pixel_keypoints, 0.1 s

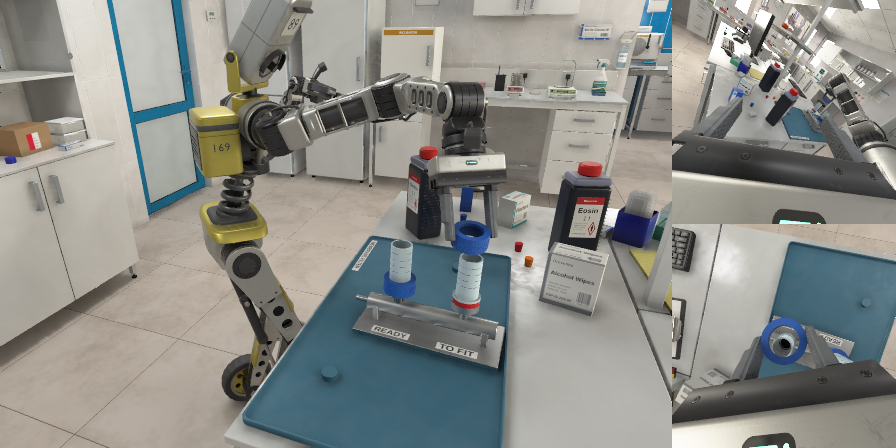R 214 13 707, 7 100 -3, -99 6 -9, 57. L 10 -425 1469, 70 35 -63, -66 -4 -75, 110. Camera 532, -1 -91 -41

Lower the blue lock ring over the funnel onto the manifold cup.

R633402516655512514612512525 L478298500489299500514314500
